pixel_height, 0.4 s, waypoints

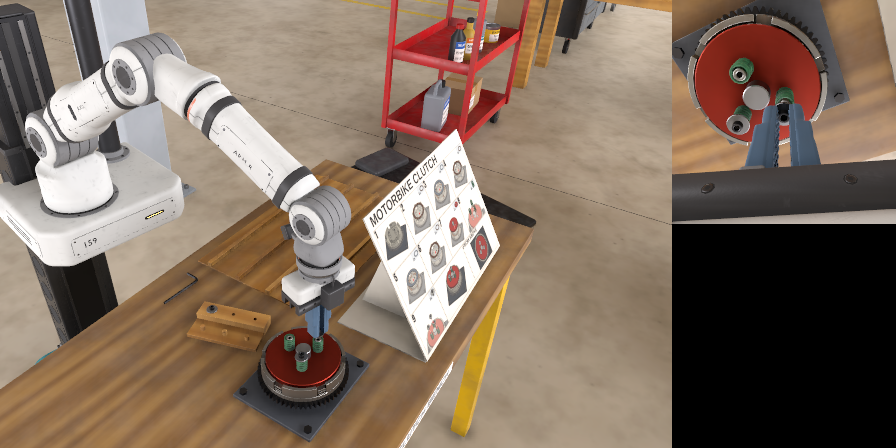R -11 679 674, 0 100 1, 78 0 63, 8. Base. Camera 803, 2 57 82, 100 -3 0

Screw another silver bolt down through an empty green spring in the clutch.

R317327119500500500492 B500500500
